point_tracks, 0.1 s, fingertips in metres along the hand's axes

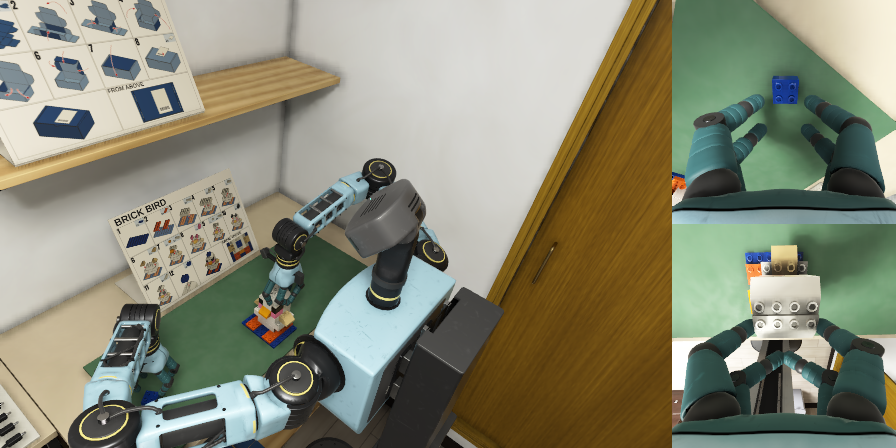R -141 201 1194, -14 78 60, 61 -41 68, 56, tips 19 -34 130, 19 38 131, -19 5 124, -19 -6 124. L -430 371 1034, -14 79 59, -99 -15 -3, 41, tips 18 29 132, 19 -28 131, -19 -28 131, -19 28 131. Base. Camera 1027, 14 -79 -59
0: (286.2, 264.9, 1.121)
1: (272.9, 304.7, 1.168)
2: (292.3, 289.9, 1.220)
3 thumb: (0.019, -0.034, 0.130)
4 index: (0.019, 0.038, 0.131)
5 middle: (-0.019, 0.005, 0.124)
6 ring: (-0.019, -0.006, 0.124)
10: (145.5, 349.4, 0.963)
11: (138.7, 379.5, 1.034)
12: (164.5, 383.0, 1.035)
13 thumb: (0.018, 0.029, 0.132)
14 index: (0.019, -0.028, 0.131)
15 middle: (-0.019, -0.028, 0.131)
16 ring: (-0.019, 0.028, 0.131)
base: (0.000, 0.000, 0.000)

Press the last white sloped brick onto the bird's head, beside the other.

0: (286.1, 265.8, 1.123)
1: (274.8, 304.1, 1.174)
2: (290.4, 292.1, 1.216)
3 thumb: (0.019, -0.003, 0.121)
4 index: (0.019, -0.009, 0.114)
5 middle: (-0.019, -0.007, 0.117)
6 ring: (-0.019, 0.007, 0.117)
10: (145.4, 349.4, 0.963)
11: (138.5, 379.5, 1.034)
12: (164.5, 383.0, 1.036)
16 ring: (-0.019, 0.029, 0.131)
